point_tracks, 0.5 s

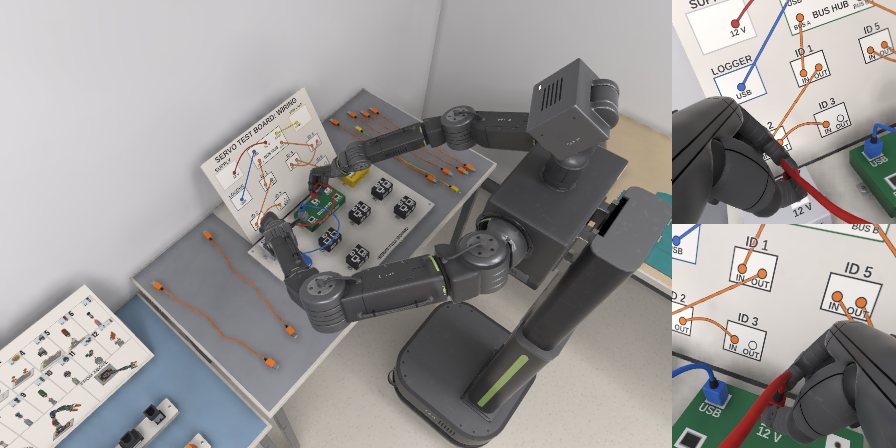R -69 -96 1507, -31 83 46, -75 -51 43, 2, tips 12 27 104, 13 47 105, 6 38 53, -9 36 47, -18 35 42. L -151 4 1387, 28 18 94, 75 57 -33, 2, tips 13 -28 104, 14 -48 106, 5 -38 53, -9 -36 47, -18 -35 43. Base. Camera 2067, -2 -55 -84
0: (324.5, 157.7, 1.452)
1: (315.6, 194.0, 1.502)
2: (310.4, 190.5, 1.512)
3: (0.012, 0.027, 0.104)
4: (0.013, 0.047, 0.105)
5: (0.006, 0.038, 0.053)
6: (-0.009, 0.036, 0.047)
7: (-0.018, 0.035, 0.042)
10: (264.7, 216.3, 1.274)
11: (285.1, 226.5, 1.384)
12: (279.6, 222.2, 1.391)
13: (0.013, -0.028, 0.104)
14: (0.014, -0.048, 0.106)
15: (0.005, -0.038, 0.053)
16: (-0.009, -0.036, 0.047)
17: (-0.018, -0.035, 0.043)
base: (0.000, 0.000, 0.000)

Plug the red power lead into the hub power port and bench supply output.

0: (323.2, 159.0, 1.447)
1: (315.2, 194.3, 1.505)
2: (310.6, 191.2, 1.513)
3: (0.015, 0.046, 0.097)
4: (0.017, 0.029, 0.097)
7: (-0.018, 0.035, 0.043)
10: (264.8, 216.3, 1.274)
11: (284.9, 226.3, 1.384)
12: (279.9, 222.3, 1.391)
13: (0.015, -0.048, 0.096)
14: (0.017, -0.029, 0.097)
16: (-0.009, -0.035, 0.047)
17: (-0.018, -0.035, 0.042)
